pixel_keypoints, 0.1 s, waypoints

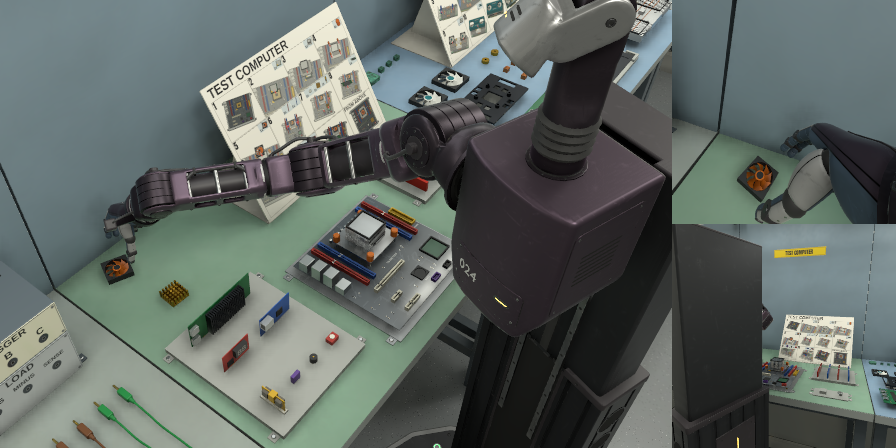R -394 38 1310, -20 79 58, -60 -57 56, 66, tips 13 0 104, 19 79 106, 5 79 106, -8 34 55, -18 33 50. Base. Camera 1043, 0 -70 -72

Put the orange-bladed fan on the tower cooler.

R287466526291561526277519526t500500500m500501500r500500500l500500500 B500500500
